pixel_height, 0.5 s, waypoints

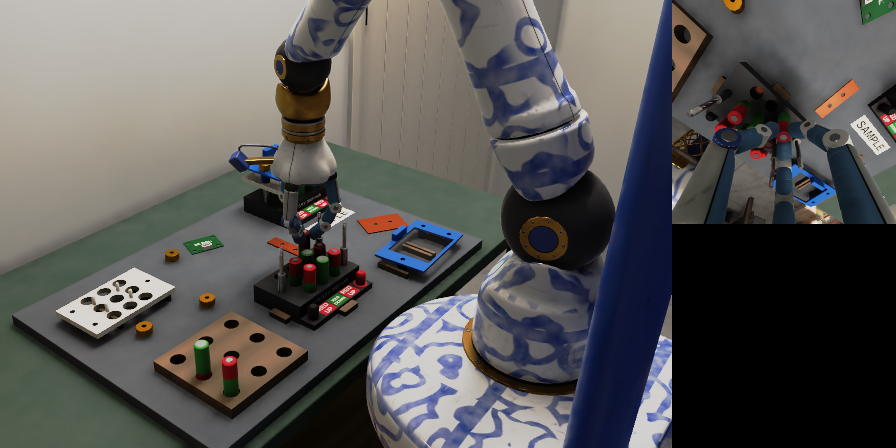R -39 531 938, 0 100 0, 39 0 92, 11, tips 0 -14 146, 12 6 146, -12 7 146. Base. Camera 630, 1 48 88, 100 -2 0

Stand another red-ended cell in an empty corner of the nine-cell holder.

R303236088500500500489t500518491i478488485m523486484 B500500500
